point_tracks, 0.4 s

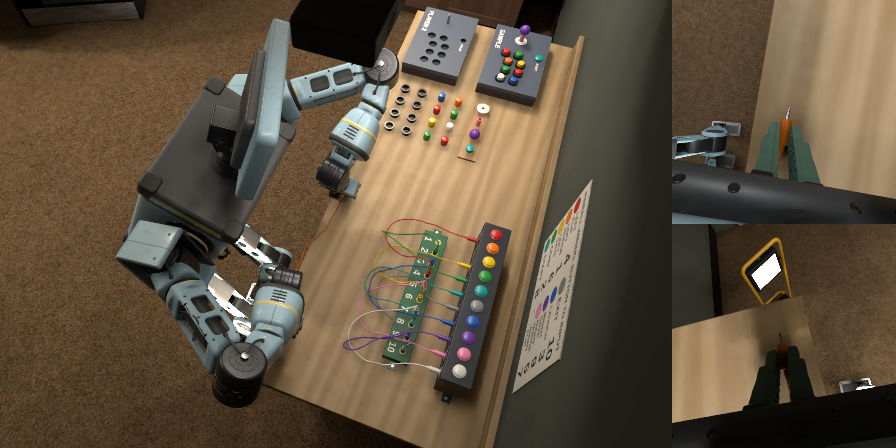R -162 326 1386, -20 88 44, -93 -31 21, 11. L 28 -100 1628, 17 15 97, 91 34 -21, 11. Base. Camera 1396, -1 -49 -87
0: (280.2, 310.8, 1.333)
1: (278.6, 349.8, 1.382)
2: (267.9, 345.5, 1.389)
10: (337.5, 181.3, 1.511)
11: (348.6, 192.0, 1.625)
12: (339.4, 188.6, 1.631)
base: (0.000, 0.000, 0.000)

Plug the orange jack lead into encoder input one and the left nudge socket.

0: (290.4, 290.7, 1.285)
1: (291.6, 325.7, 1.355)
2: (285.1, 322.3, 1.362)
10: (338.4, 175.5, 1.454)
11: (350.5, 188.1, 1.566)
12: (345.0, 184.9, 1.572)
